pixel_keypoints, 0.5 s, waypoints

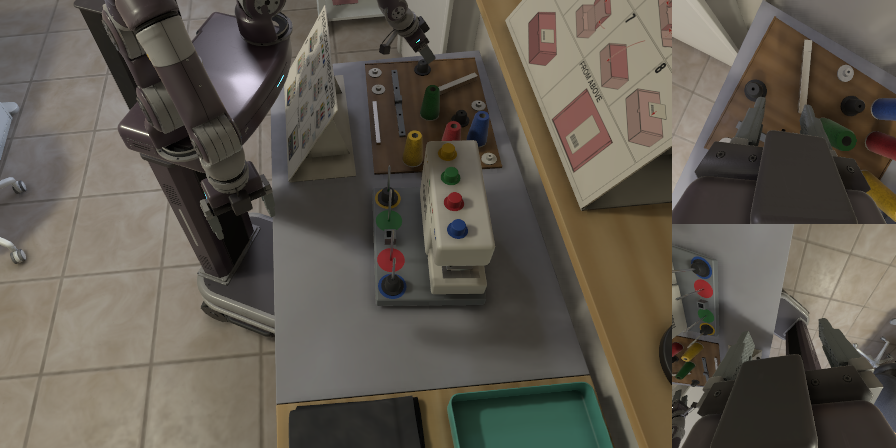R -173 -9 1035, 5 55 83, -89 41 -21, 94. L 264 -509 1625, 51 29 81, 36 78 -52, 52. Base. Camera 1226, -5 -55 -83

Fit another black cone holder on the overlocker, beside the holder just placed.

R394433500 L569220562592257561578238559 B500500500
